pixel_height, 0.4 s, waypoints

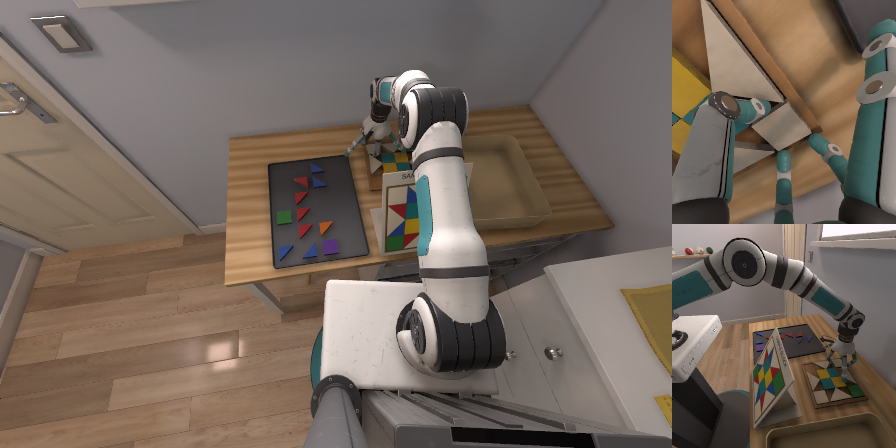R 146 790 744, 0 100 5, -8 -5 100, 59, tips 0 -37 147, 107 -34 134, 22 31 147, -22 30 147, -110 -36 132. Base. Camera 818, 0 89 46, 100 0 0

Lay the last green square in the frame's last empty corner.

R372143047496500500501t500499499i505498496m500499500r500501500l498500498
